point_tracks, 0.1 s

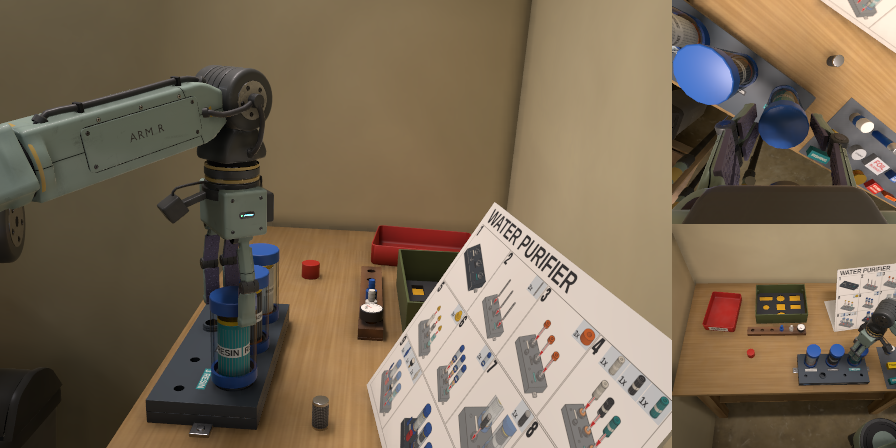R -126 94 764, -4 96 29, 52 27 -81, 68. Base. Camera 459, 4 -96 -29
0: (231.5, 205.2, 0.729)
1: (219.3, 286.9, 0.800)
2: (247.0, 313.3, 0.728)
base: (0.000, 0.000, 0.000)

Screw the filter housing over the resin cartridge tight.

0: (231.9, 205.1, 0.729)
1: (205.1, 291.3, 0.784)
2: (261.9, 308.0, 0.744)
